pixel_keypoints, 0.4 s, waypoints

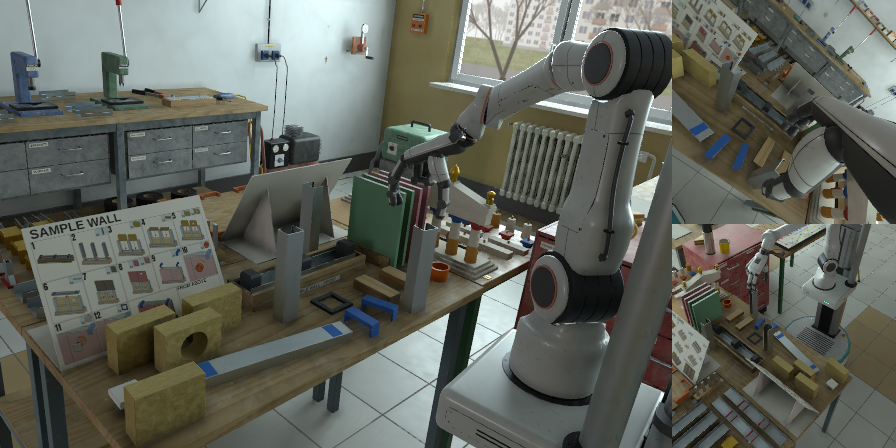R 198 -47 1394, -8 93 35, -77 -28 57, 103, tips 22 3 177, 33 129 178, 9 127 178, -14 57 94, -30 55 85. Base. Camera 759, 9 -93 -36

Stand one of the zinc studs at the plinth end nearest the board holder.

R559386546565463555537446540t500518500i500480500m500483500r500500500l500500500 B500500500
